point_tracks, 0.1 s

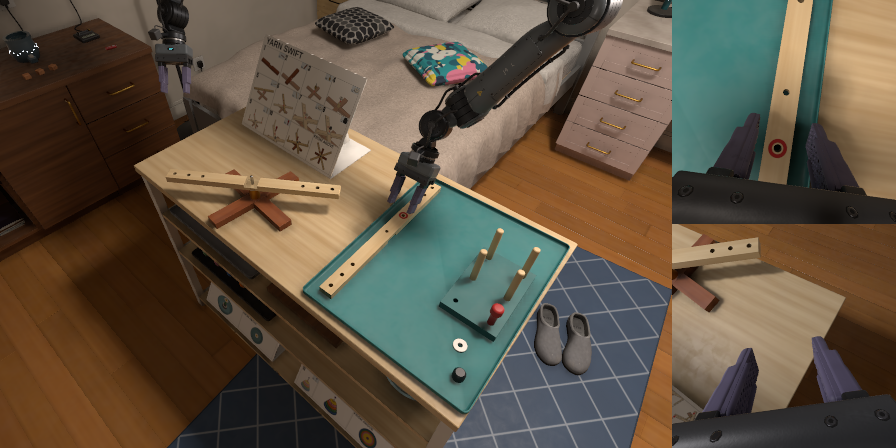R -481 -404 1243, -3 99 16, -100 -4 4, 56. L 170 -52 1061, -33 86 38, -76 -48 44, 49. Base. Camera 825, 0 -68 -74
0: (173.0, 45.6, 1.223)
1: (186.9, 88.3, 1.242)
2: (161.7, 87.6, 1.244)
10: (420.4, 159.4, 1.015)
11: (390.3, 196.6, 1.077)
12: (412.8, 209.1, 1.046)
base: (0.000, 0.000, 0.000)

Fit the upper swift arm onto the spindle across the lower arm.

10: (418.3, 163.4, 1.021)
11: (388.5, 200.2, 1.082)
12: (410.8, 212.7, 1.051)
